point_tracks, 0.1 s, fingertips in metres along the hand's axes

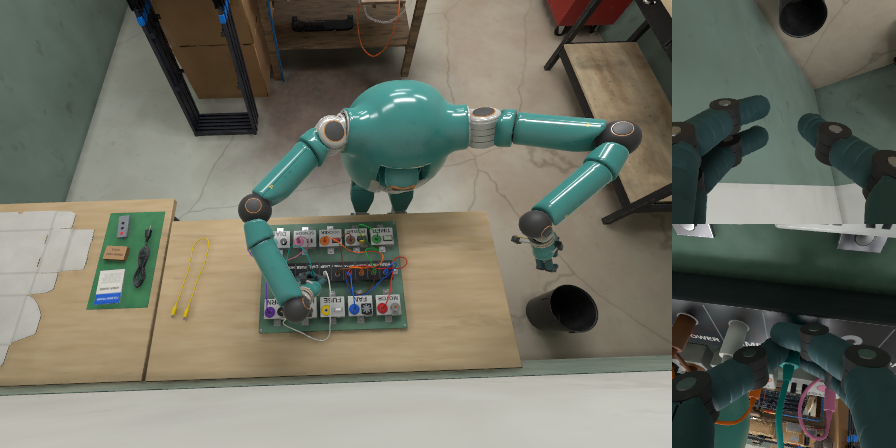R -76 180 1082, 13 -21 97, -98 13 16, 0, tips 0 -6 143, 12 0 144, -12 17 148. L 652 106 960, 62 45 64, 43 -88 20, 18, tips 0 18 145, 12 -17 146, -12 -18 147. Base. Camera 1951, -1 -38 -93
0: (304.9, 290.5, 0.966)
1: (315.6, 275.6, 1.081)
2: (309.9, 276.3, 1.084)
3 thumb: (0.000, -0.006, 0.143)
4 index: (0.012, 0.000, 0.144)
5 middle: (-0.012, 0.017, 0.148)
10: (543.1, 241.8, 0.883)
11: (553.1, 252.3, 0.964)
12: (549.3, 263.8, 0.957)
13 thumb: (0.000, 0.018, 0.145)
14 index: (0.012, -0.017, 0.146)
15 middle: (-0.012, -0.018, 0.147)
base: (0.000, 0.000, 0.000)

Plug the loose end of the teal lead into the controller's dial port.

0: (304.7, 290.4, 0.967)
1: (315.8, 275.5, 1.082)
2: (309.5, 276.2, 1.085)
3 thumb: (0.000, -0.009, 0.143)
4 index: (0.012, 0.003, 0.144)
5 middle: (-0.012, 0.021, 0.148)
14 index: (0.012, -0.017, 0.147)
base: (0.000, 0.000, -0.001)
